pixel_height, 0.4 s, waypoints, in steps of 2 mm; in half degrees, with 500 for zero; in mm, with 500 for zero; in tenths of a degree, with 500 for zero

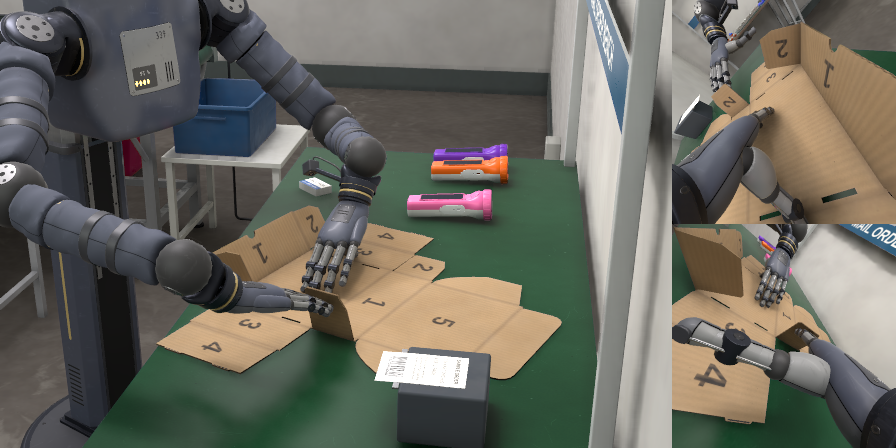R -102 694 1254, 17 98 9, 71 -19 68, 96, tips 122 1 31, 27 143 97, -3 151 104, -17 144 98, -38 123 85. L -7 723 1551, 2 100 -2, 44 1 90, 96, tips 17 38 104, 25 -139 102, 7 -148 107, -14 -133 108, -36 -120 88. Base. Camera 1478, 0 37 93, 100 1 0

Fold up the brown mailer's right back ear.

R289327397478494523500t501500500i500500500m517502496r500500500l500500500 L333287368503502502500t498498502i500501501m505506505r499508505l500500500 B500500500
